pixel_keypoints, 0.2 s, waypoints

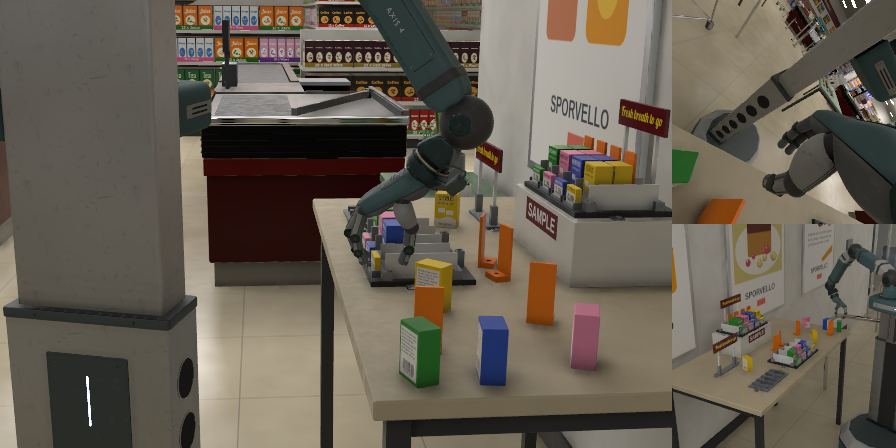R 71 47 1285, 2 92 40, -99 -5 16, 44, tips 15 17 124, 21 76 126, 4 77 125. Base. Camera 1348, 1 -97 -24

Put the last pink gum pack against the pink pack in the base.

R548433501566547501527542500t500500500i500499500m500500500 B474500489
